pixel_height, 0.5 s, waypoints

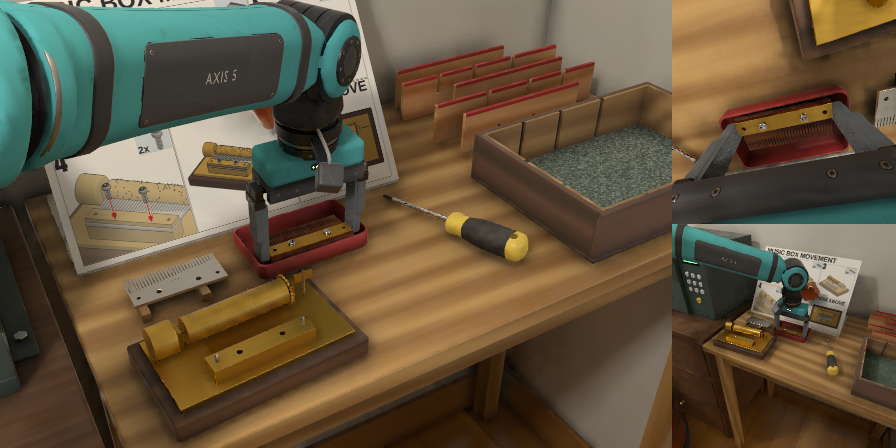R -40 494 705, -4 100 6, -88 0 -48, 104. Camera 524, -1 56 83, 100 2 0

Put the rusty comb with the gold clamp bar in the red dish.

R308242017500500500486
